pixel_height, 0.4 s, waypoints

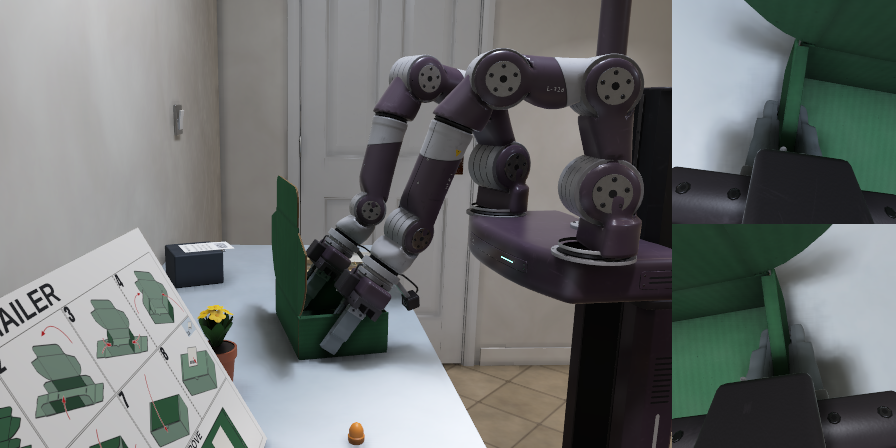R -66 385 1178, -59 79 -15, -26 -1 97, 14. L -6 386 961, -57 81 -15, -25 0 97, 13. Base. Camera 413, 0 19 98, 100 -1 0

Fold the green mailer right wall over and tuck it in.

R303296029499503500496 L329339027499503499496 B500500500
